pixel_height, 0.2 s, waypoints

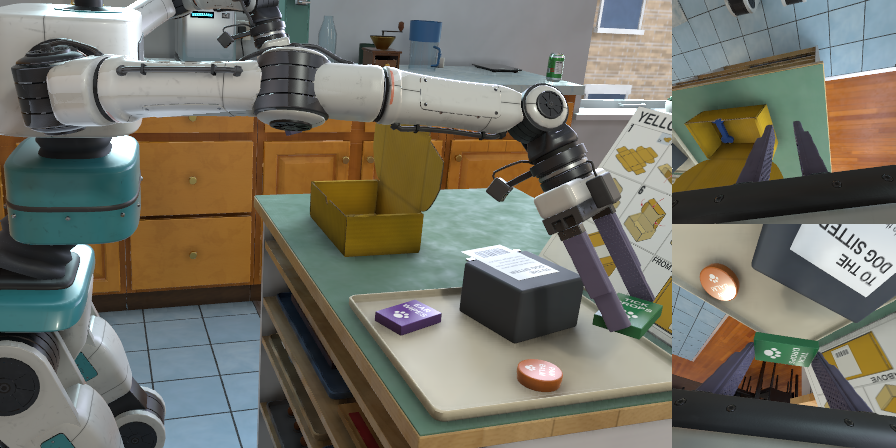R 374 349 790, 46 81 -36, 61 0 79, 88. L -68 278 1401, 30 94 -17, -22 24 94, 30. Base. Camera 433, 2 32 95, 100 -6 0

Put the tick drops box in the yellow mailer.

R618279113500497500495 L292127155 B500500500
